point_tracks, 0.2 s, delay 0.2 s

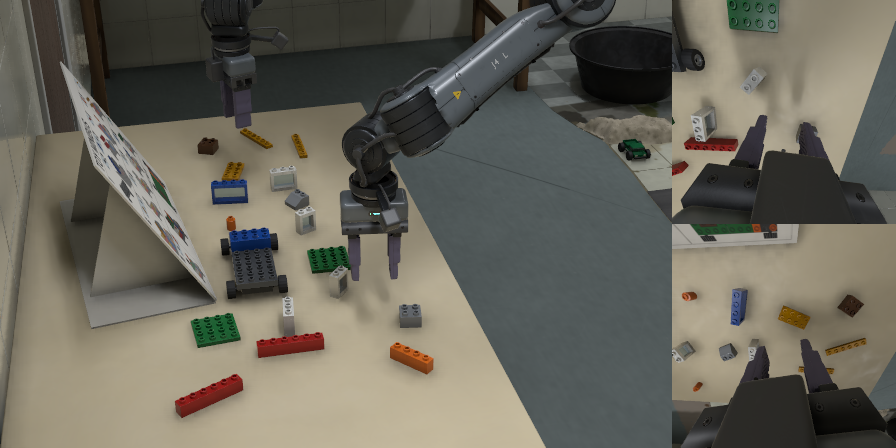R -179 -197 1953, 3 87 50, -46 -43 78, 45. L 57 66 1597, 2 87 50, 100 -4 2, 45. Base. Camera 925, -3 -87 -50
0: (231.2, 51.5, 1.893)
1: (243.2, 120.6, 1.928)
2: (229.5, 107.9, 1.978)
10: (372.7, 196.5, 1.537)
11: (395.3, 266.7, 1.597)
12: (351.2, 268.6, 1.596)
base: (0.000, 0.000, 0.000)

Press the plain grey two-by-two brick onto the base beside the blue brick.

0: (231.3, 51.5, 1.893)
1: (243.3, 120.5, 1.928)
2: (229.5, 107.9, 1.978)
10: (407.9, 211.4, 1.509)
11: (429.6, 282.7, 1.569)
12: (384.7, 283.9, 1.569)
